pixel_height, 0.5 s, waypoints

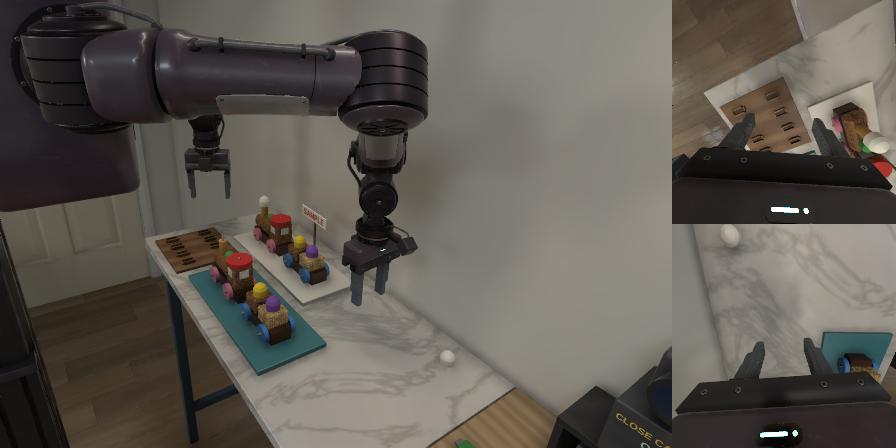R 85 499 734, 0 100 -1, -75 -1 -66, 54. L -325 470 1145, 0 100 -1, 100 0 9, 80. Base. Camera 604, 2 43 90, 100 -4 0

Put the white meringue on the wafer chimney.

R449341054501512500500 L210192135 B500500500
